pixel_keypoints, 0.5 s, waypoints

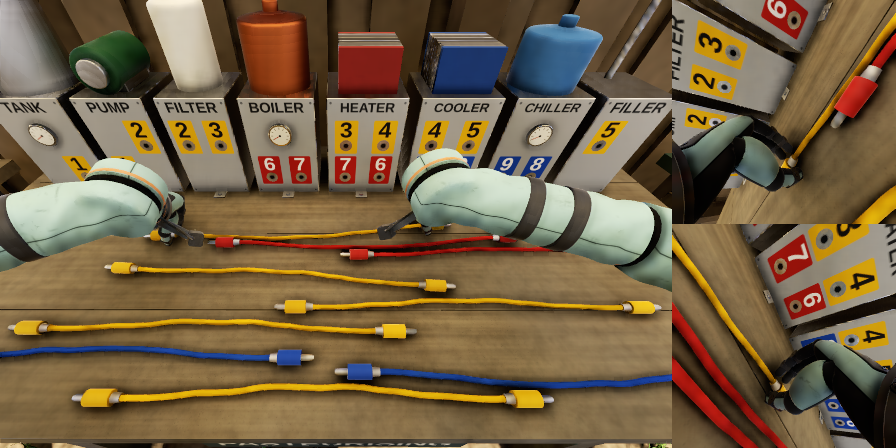R 163 -2 528, 33 61 72, -6 -75 66, 22, tips 13 22 105, 18 56 105, 4 57 105. L -294 15 512, -34 64 69, 6 75 -66, 22, tips 13 -22 104, 18 -56 105, 4 -57 105. Base. Head 0 27. Camera 392, 0 -70 -71

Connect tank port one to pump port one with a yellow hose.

R577430508588511511583488502t500506500i500495500m500495500 L333441508333526511340502503t500495500i500505500m500505500 E500500
